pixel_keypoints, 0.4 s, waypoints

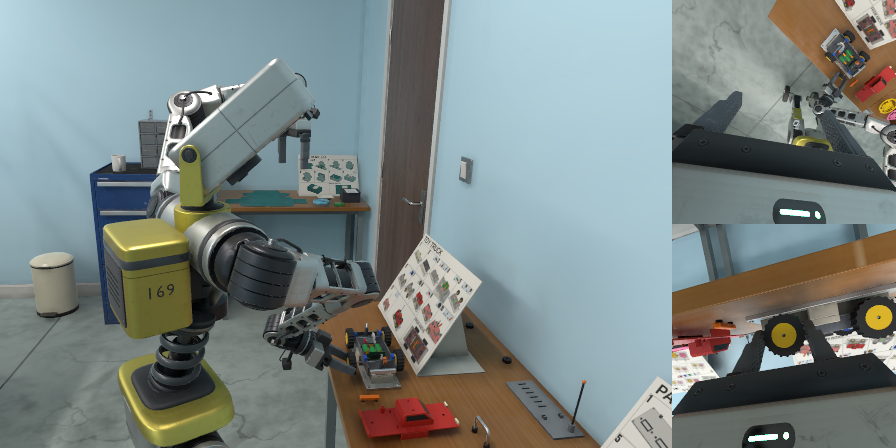R 31 358 1234, 84 47 27, -16 -27 95, 54. L -121 -175 1353, -4 96 27, 58 24 -78, 110. Base. Camera 721, 4 -96 -27

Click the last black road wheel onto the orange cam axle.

R474676502515715505511695498 B500500500
